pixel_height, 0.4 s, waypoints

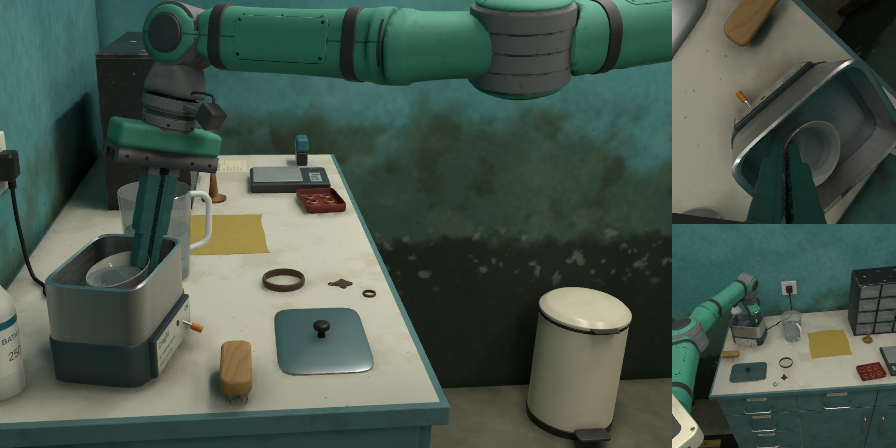R -230 359 855, -19 97 -14, -80 -24 -56, 5. Camera 474, 1 34 94, 100 -2 0

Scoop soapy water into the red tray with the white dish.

R146242134486500522498
